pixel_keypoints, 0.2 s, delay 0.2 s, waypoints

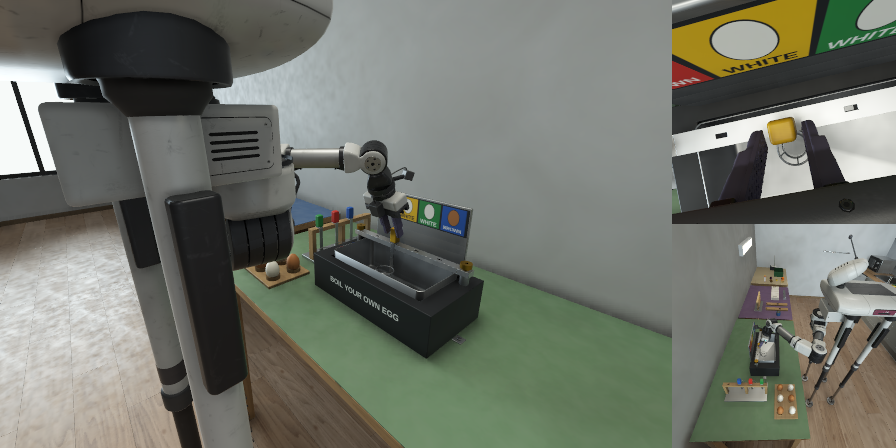R 157 18 859, 31 78 54, 64 25 -73, 32. Base. Camera 1275, -1 -94 -33

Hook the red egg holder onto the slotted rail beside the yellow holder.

R537412461537469467555475464 B500500500
